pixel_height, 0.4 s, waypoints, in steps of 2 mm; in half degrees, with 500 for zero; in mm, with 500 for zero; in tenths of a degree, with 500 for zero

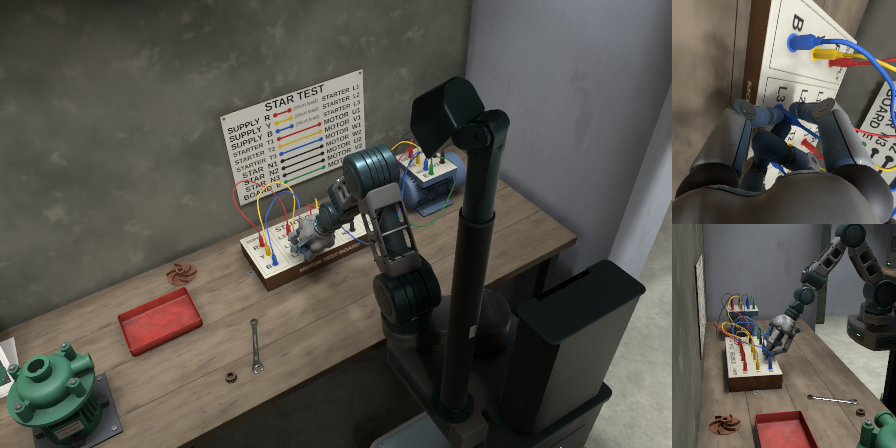R -165 1157 1197, -40 82 42, 8 -42 90, 0, tips 0 -14 154, 23 0 160, 0 -24 98, 0 0 147. Base. Camera 2006, -4 67 74, 100 7 0

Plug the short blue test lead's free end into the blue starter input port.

R305244424500506500500t500506497i485500493m500500500r507500496 B500500500
